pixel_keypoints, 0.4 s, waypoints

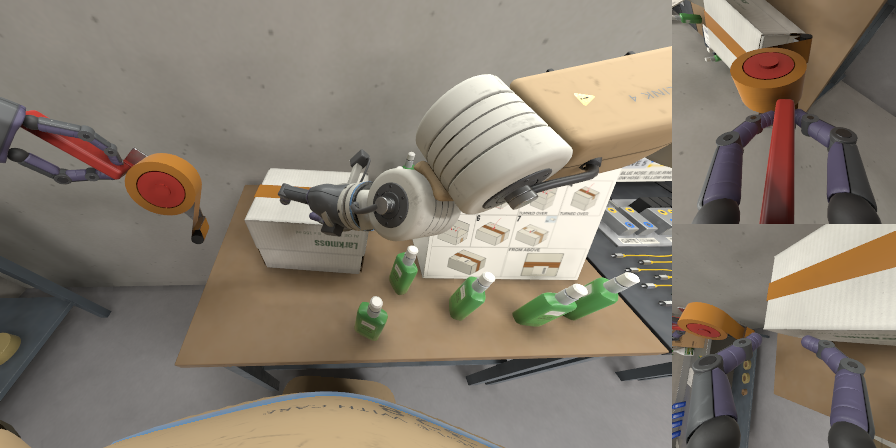R -61 -27 408, -58 -4 82, 73 42 53, 46, tips 0 -34 145, 0 28 145. L -395 -101 390, 52 22 83, -69 68 25, 15, tips 0 17 146, 0 -14 145. Base. Head 4 48. Camera 564, 0 -67 -75

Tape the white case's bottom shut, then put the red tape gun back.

R516460506462447517490493506t500495501i500509502 L162370495281435488286421500t500468482i500544468 B500500500
